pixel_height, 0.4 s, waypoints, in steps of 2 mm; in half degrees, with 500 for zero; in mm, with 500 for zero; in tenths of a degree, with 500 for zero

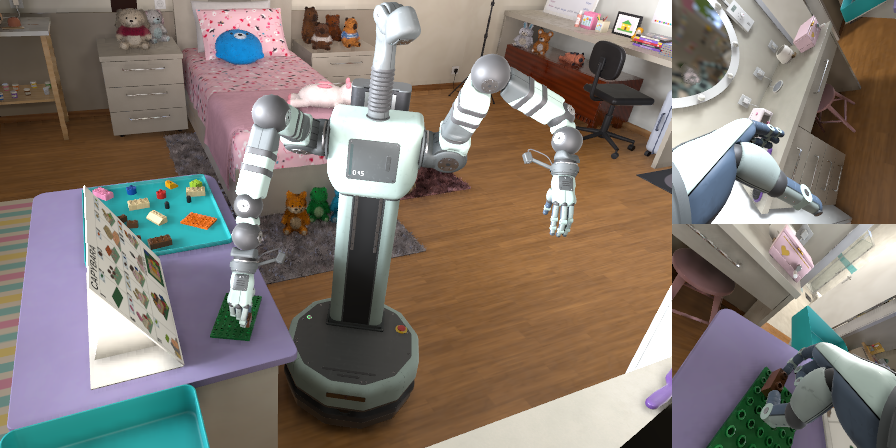R -161 868 929, 0 100 0, -7 0 -100, 17, tips 15 19 91, 15 58 92, 5 38 52, -9 37 47. L 577 648 1095, 0 100 0, 12 0 99, 81, tips 13 10 103, 18 -89 104, 3 -90 105, -11 -90 102. Base. Camera 1688, 3 53 85, 100 -6 0

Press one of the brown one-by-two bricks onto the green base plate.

R244318410500500500486t499506497i500491497m500500501r500499500 L549220520500500500500 B500500500
